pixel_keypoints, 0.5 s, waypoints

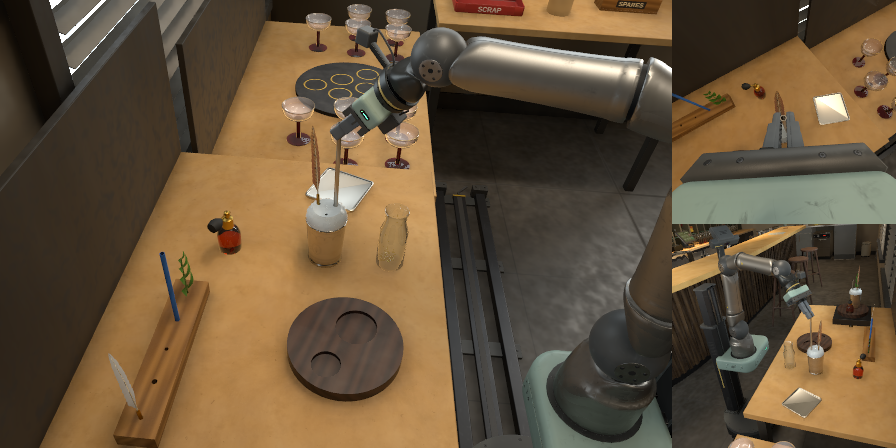R 9 -155 922, -59 31 75, 53 -56 64, 7. Base. Camera 1653, 4 -74 -67

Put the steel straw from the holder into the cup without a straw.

R547371561499419556505410552 B500500500
